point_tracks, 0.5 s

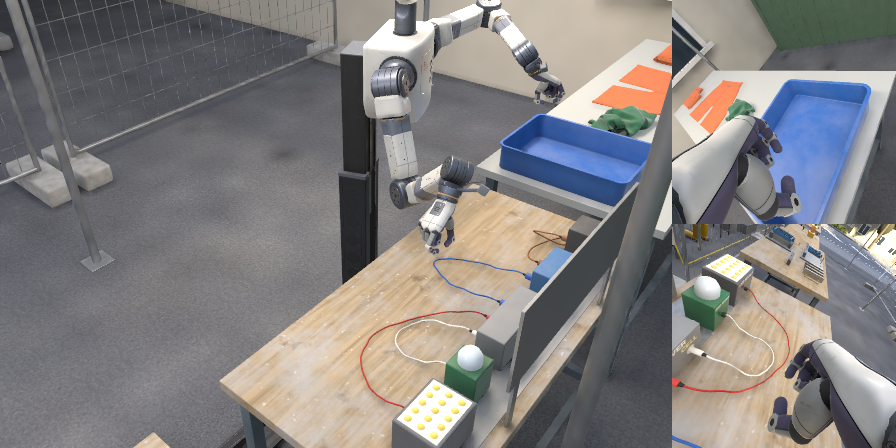R 289 74 1660, 16 88 45, -75 40 -53, 15, tips 17 26 106, 17 68 107, 7 43 74, -10 41 66, -22 39 59. L 781 -440 2235, 5 87 49, -97 15 -17, 20, tips 16 -23 106, 17 -71 108, 6 -44 74, -10 -40 66, -21 -39 60. Base. Camera 1221, -3 -82 -57
0: (437.0, 211.0, 1.606)
1: (444.6, 247.3, 1.669)
2: (436.3, 252.7, 1.651)
3: (0.017, 0.026, 0.106)
4: (0.017, 0.068, 0.107)
5: (0.007, 0.043, 0.074)
6: (-0.010, 0.041, 0.066)
7: (-0.022, 0.039, 0.059)
10: (551.0, 71.3, 2.176)
11: (542.0, 104.2, 2.232)
12: (551.8, 102.9, 2.239)
13: (0.016, -0.023, 0.106)
14: (0.017, -0.071, 0.108)
15: (0.006, -0.044, 0.074)
16: (-0.010, -0.040, 0.066)
17: (-0.021, -0.039, 0.060)
base: (0.000, 0.000, 0.000)

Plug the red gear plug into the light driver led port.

done
